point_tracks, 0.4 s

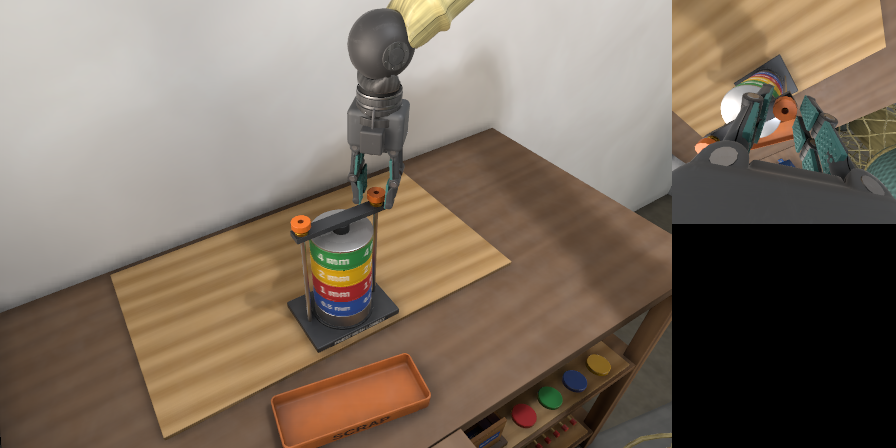R 63 -57 798, 2 75 66, 96 16 -22, 38. Base. Camera 748, -3 -76 -65
0: (377.4, 120.3, 0.719)
1: (357.1, 184.7, 0.804)
2: (392.7, 190.1, 0.792)
base: (0.000, 0.000, 0.000)

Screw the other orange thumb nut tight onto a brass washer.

0: (378.0, 120.3, 0.721)
1: (360.4, 193.6, 0.788)
2: (389.9, 181.5, 0.810)
